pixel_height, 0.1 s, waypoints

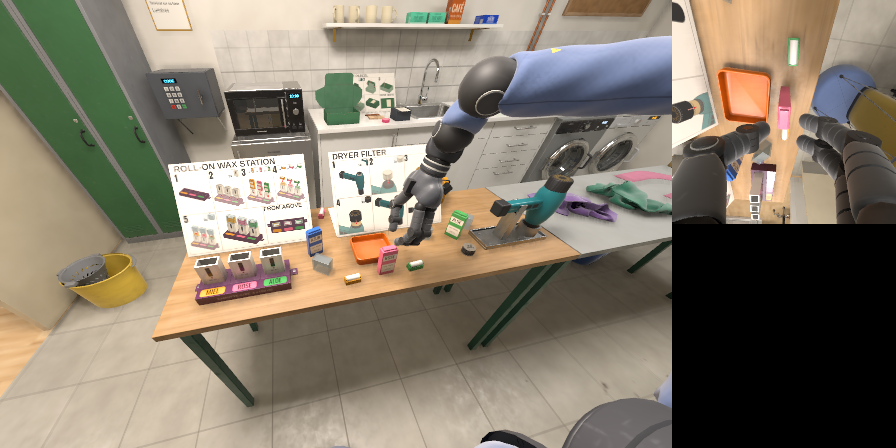R 169 400 457, -27 96 -7, 27 0 -96, 35, tips 0 -30 176, 15 28 178, -15 28 178. Base. Head -8 39. Camera 559, 0 63 78, 100 0 0

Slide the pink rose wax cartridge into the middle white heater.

R397234151500500500501t500500500i500500500m500500500 B500500500 E502500
